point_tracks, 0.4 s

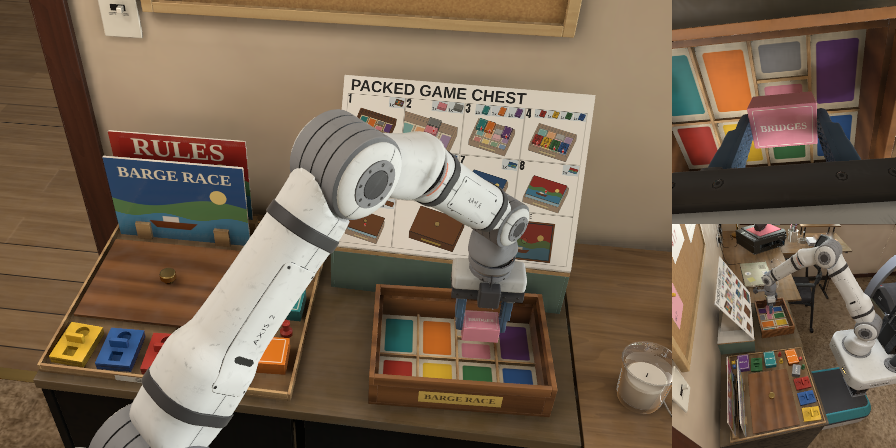R 239 162 1256, 0 77 64, 100 6 -8, 58. Base. Camera 1007, 0 -77 -64
0: (488.8, 267.8, 1.179)
1: (455.9, 319.5, 1.259)
2: (503.7, 322.8, 1.253)
base: (0.000, 0.000, 0.000)

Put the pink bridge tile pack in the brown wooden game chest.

0: (485.3, 286.4, 1.206)
1: (456.3, 336.1, 1.285)
2: (497.1, 339.0, 1.279)
base: (0.000, 0.000, -0.001)
